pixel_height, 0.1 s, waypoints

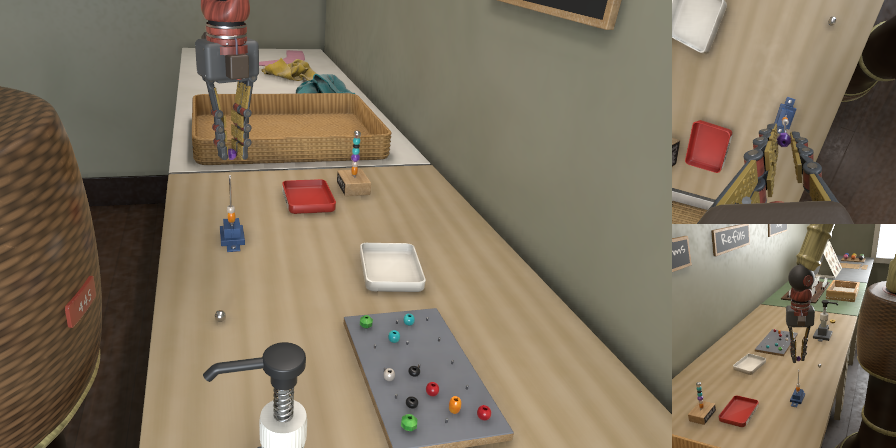R -164 345 927, 0 100 0, -84 0 -55, 17. Camera 531, 2 47 88, 100 -5 0

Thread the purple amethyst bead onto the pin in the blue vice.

R228146183500500500483
